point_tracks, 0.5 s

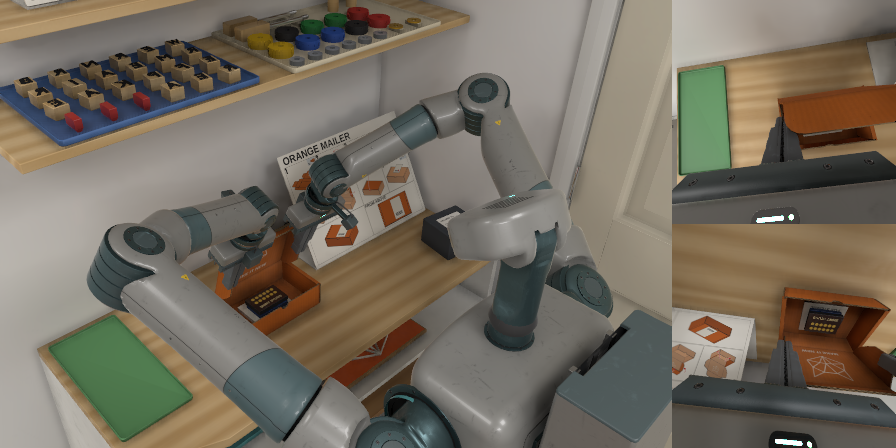R -86 52 1518, -29 57 77, -74 37 -56, 2. L -228 123 1408, -30 58 76, 72 -38 57, 2. Base. Camera 1055, 2 -82 -57
0: (311.4, 215.1, 1.427)
1: (301.5, 243.4, 1.525)
2: (294.2, 247.1, 1.512)
10: (239.6, 249.8, 1.317)
11: (233.3, 278.1, 1.414)
12: (225.0, 282.5, 1.402)
base: (0.000, 0.000, 0.000)

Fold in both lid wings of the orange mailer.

0: (331.3, 252.0, 1.422)
1: (309.1, 260.9, 1.527)
2: (302.3, 264.4, 1.516)
10: (261.0, 290.5, 1.312)
11: (241.6, 297.5, 1.416)
12: (234.0, 301.8, 1.405)
base: (0.000, 0.000, 0.001)
